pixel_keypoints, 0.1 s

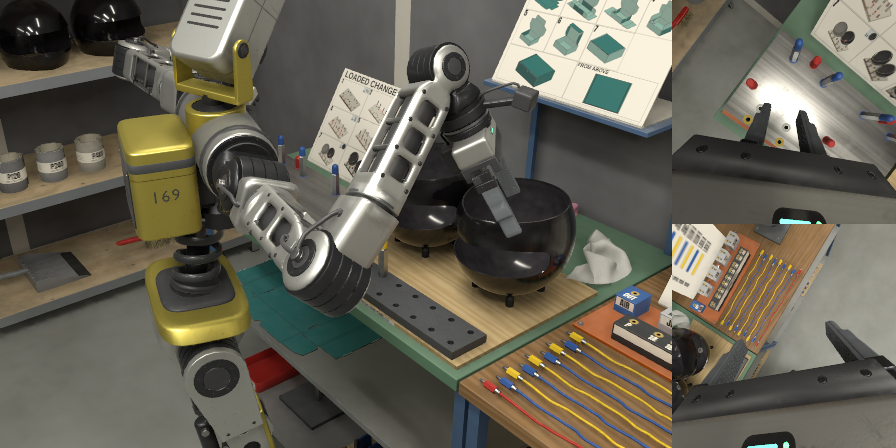R 232 -24 1040, 50 80 32, -19 46 -87, 110. L -245 -282 2150, 20 61 77, 88 23 -41, 36. Base. Camera 954, -2 -88 -47

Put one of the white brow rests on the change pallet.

R632358500 L407305481427360479410353480 B500500500
